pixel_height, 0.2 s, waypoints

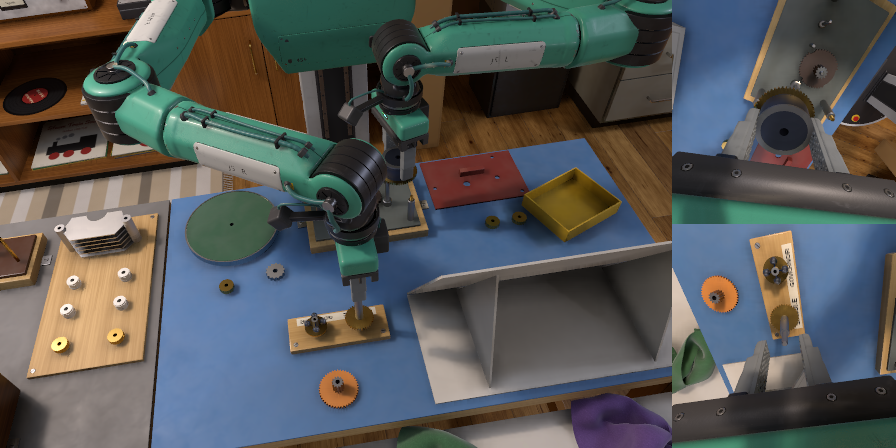R -17 651 451, 0 100 0, -14 0 99, 32. L 61 641 687, 0 100 0, -38 0 93, 52. Base. Camera 784, -5 76 65, 100 7 0

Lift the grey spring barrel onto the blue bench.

R353281147500500500501 L423170139500500500490 B500500500
